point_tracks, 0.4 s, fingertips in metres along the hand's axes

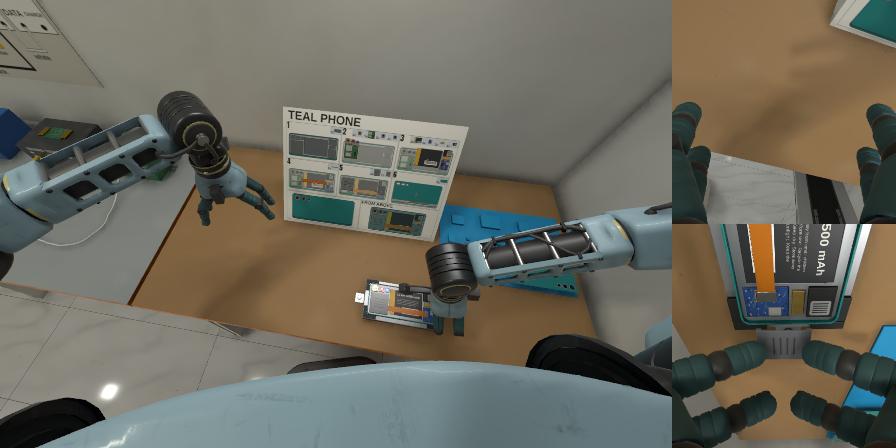R 246 188 603, 30 52 80, 16 -85 50, 20, tips 19 -18 109, 19 18 109, -19 12 106, -19 -13 106. L -206 -29 573, 0 51 86, 99 -10 6, 112, tips 19 66 131, 19 -66 131, -19 -66 131, -19 66 131. Base. Camera 665, 0 -51 -86
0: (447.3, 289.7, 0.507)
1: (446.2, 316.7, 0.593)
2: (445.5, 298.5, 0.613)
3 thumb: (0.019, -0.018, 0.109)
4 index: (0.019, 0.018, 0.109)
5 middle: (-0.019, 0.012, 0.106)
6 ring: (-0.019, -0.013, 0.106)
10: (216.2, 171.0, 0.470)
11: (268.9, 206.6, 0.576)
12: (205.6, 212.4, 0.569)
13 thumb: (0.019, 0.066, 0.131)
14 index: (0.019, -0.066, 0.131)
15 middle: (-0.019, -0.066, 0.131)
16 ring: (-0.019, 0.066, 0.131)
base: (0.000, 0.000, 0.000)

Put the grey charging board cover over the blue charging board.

0: (437.2, 298.9, 0.526)
1: (437.2, 320.9, 0.615)
2: (436.9, 309.6, 0.627)
3 thumb: (0.019, -0.014, 0.107)
4 index: (0.019, 0.013, 0.106)
10: (216.2, 171.0, 0.469)
11: (269.0, 206.6, 0.576)
12: (205.6, 212.4, 0.569)
